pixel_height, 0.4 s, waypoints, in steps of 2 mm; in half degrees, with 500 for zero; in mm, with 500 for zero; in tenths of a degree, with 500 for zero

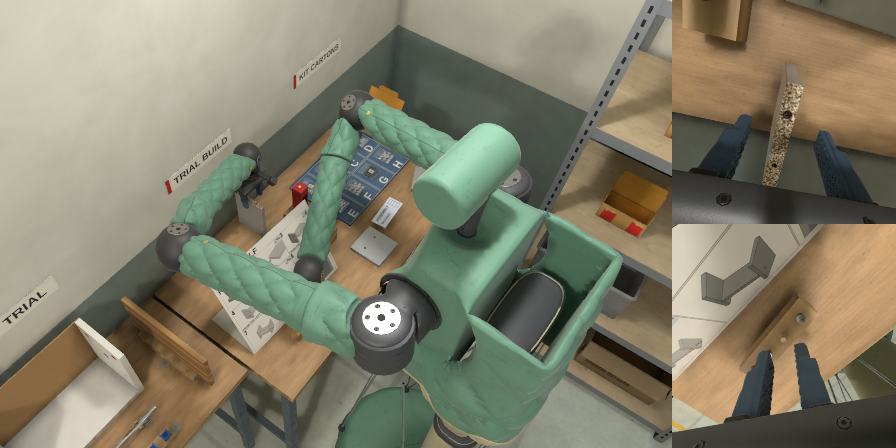R -26 1667 893, -1 100 0, 94 1 35, 21. L -225 1586 1255, 0 100 0, -59 0 -81, 60. Base. Camera 2596, 3 81 59, 100 -4 0

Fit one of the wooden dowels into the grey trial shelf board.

R307310448501500500500 L252206482500499500500 B500500500
